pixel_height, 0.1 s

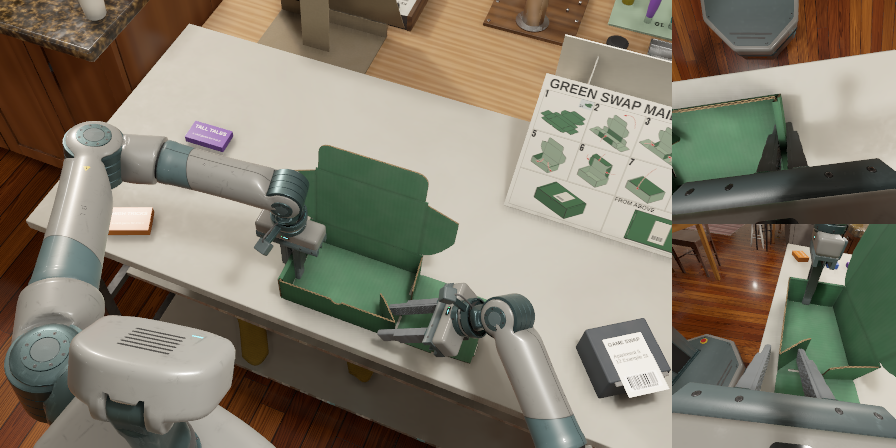R 89 1246 653, -70 65 30, 39 0 92, 48. L -102 1283 795, 0 100 0, -92 0 39, 9. Base. Camera 1299, -1 82 58, 100 1 0

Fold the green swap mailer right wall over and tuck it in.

R413326072506495493488 L294271009500500500491 B500500500
